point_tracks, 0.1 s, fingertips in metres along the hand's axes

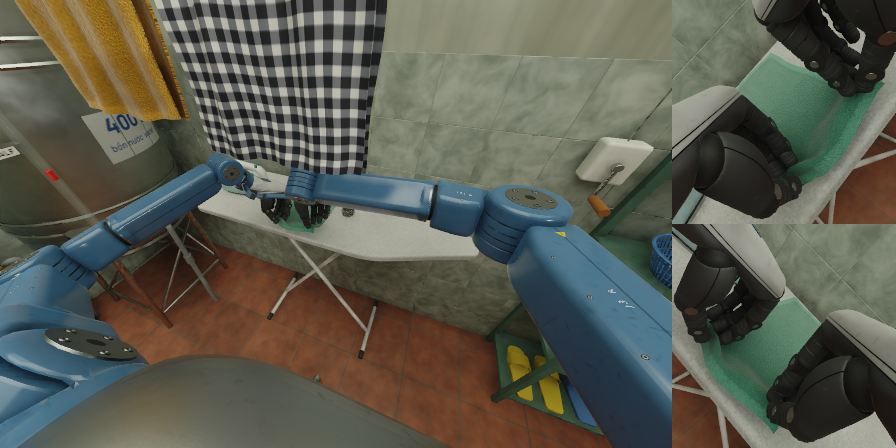R -98 -13 815, -1 70 71, 3 -71 70, 0, tips 21 49 176, 29 64 176, 5 69 178, -18 70 173, -39 73 156. L -218 -26 881, 1 75 66, -69 48 -53, 7, tips 21 -50 176, 30 -82 178, 6 -75 178, -18 -74 173, -40 -76 155. Camera 1460, 0 -76 -66
0: (304.7, 192.7, 0.730)
1: (307.2, 221.4, 0.808)
2: (307.9, 217.5, 0.822)
3 thumb: (0.021, 0.049, 0.176)
4 index: (0.029, 0.064, 0.176)
5 middle: (0.005, 0.069, 0.178)
6 ring: (-0.018, 0.070, 0.173)
7 little: (-0.039, 0.073, 0.156)
10: (272.6, 190.0, 0.802)
11: (275.7, 217.9, 0.874)
12: (281.5, 214.6, 0.889)
13 thumb: (0.021, -0.050, 0.176)
14 index: (0.030, -0.082, 0.178)
15 middle: (0.006, -0.075, 0.178)
16 ring: (-0.018, -0.074, 0.173)
17 little: (-0.040, -0.076, 0.155)

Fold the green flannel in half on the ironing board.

0: (304.6, 192.7, 0.730)
1: (307.2, 221.4, 0.808)
2: (307.9, 217.5, 0.822)
3 thumb: (0.022, 0.054, 0.175)
4 index: (0.029, 0.067, 0.176)
5 middle: (0.005, 0.068, 0.177)
6 ring: (-0.018, 0.071, 0.173)
7 little: (-0.039, 0.073, 0.155)
10: (272.5, 190.4, 0.803)
11: (275.9, 218.1, 0.876)
12: (281.0, 215.3, 0.888)
13 thumb: (0.021, -0.052, 0.175)
14 index: (0.030, -0.081, 0.177)
15 middle: (0.006, -0.073, 0.177)
16 ring: (-0.018, -0.073, 0.173)
17 little: (-0.039, -0.076, 0.155)
